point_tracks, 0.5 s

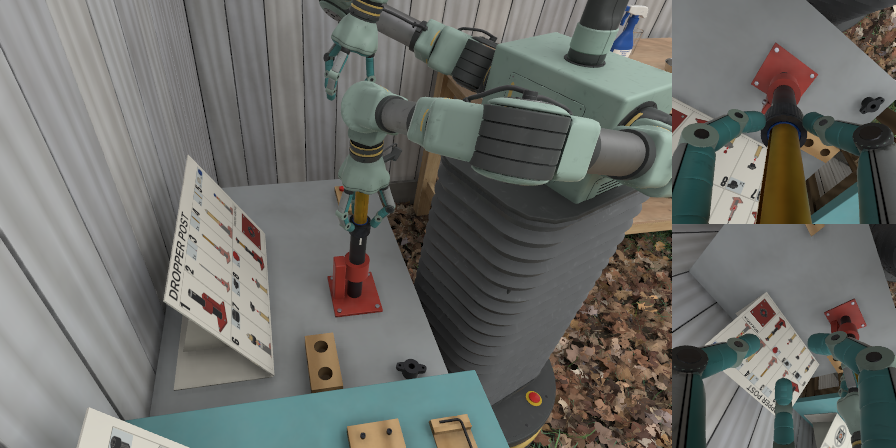R 5 -282 915, -31 76 57, 56 63 -54, 50, tips 0 -33 146, 29 16 146, -29 16 146. L 49 -11 870, -3 75 66, 96 20 -19, 40, tips 0 28 146, 25 -14 147, -25 -14 147. Base. Camera 799, 3 -75 -66
0: (356.9, 31.6, 0.847)
1: (328.3, 81.7, 0.934)
2: (347.0, 97.1, 0.896)
3: (0.000, -0.033, 0.146)
4: (0.029, 0.016, 0.146)
5: (-0.029, 0.016, 0.146)
10: (363.5, 167.1, 0.791)
11: (374.0, 220.3, 0.864)
12: (344.8, 214.3, 0.876)
13: (0.000, 0.028, 0.146)
14: (0.025, -0.014, 0.147)
15: (-0.025, -0.014, 0.147)
base: (0.000, 0.000, 0.000)

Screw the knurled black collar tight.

0: (356.8, 31.7, 0.847)
1: (328.2, 81.7, 0.934)
2: (346.9, 97.1, 0.896)
10: (363.5, 168.4, 0.792)
11: (376.0, 221.6, 0.865)
12: (343.1, 215.3, 0.877)
13: (0.000, 0.031, 0.146)
14: (0.028, -0.016, 0.147)
15: (-0.028, -0.016, 0.147)
base: (0.000, 0.000, -0.001)
